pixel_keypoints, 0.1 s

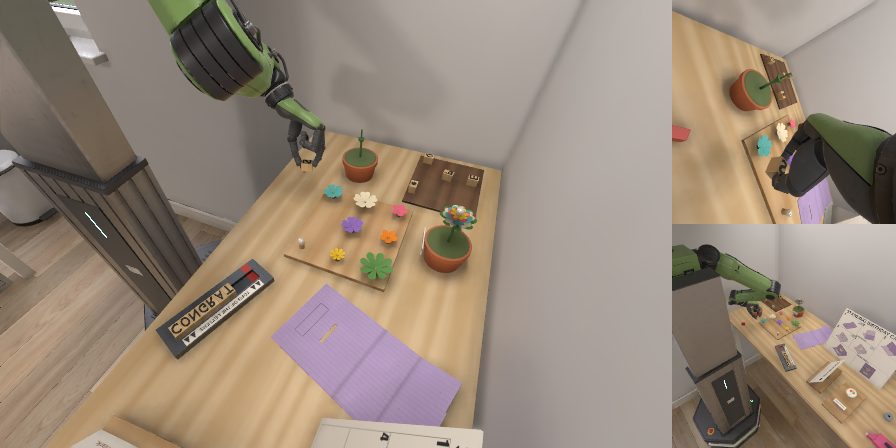R -68 -149 745, -6 94 33, 100 6 -1, 11, tips 15 29 124, 15 65 125, 7 44 65, -10 42 57. Base. Camera 565, -1 -67 -74

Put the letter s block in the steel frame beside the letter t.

R472324500466404500475405500t501508498i501492498m500500500r500499501 B500500491
